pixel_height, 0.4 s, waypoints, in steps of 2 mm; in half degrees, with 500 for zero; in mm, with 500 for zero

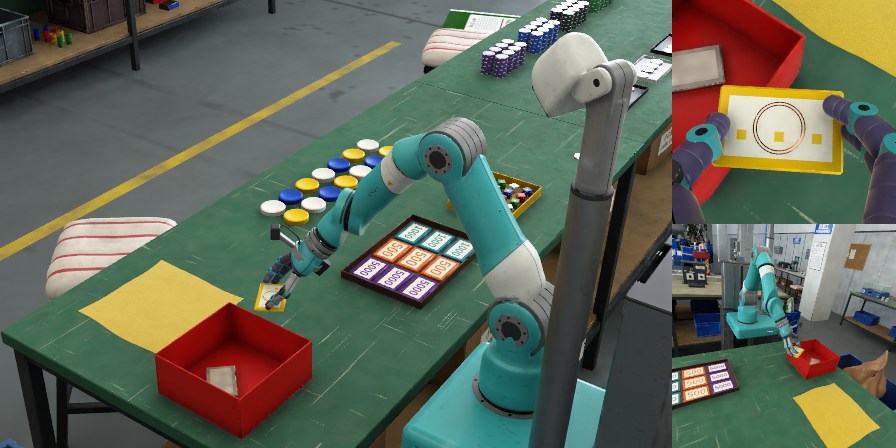R -104 1021 1449, -65 76 -1, -2 -1 100, 63, tips 0 -41 123, 10 30 123, -10 43 123. Camera 1973, 1 52 86, 100 -2 0

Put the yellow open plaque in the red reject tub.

R229324470499478500485t500511500i500500500m500486500
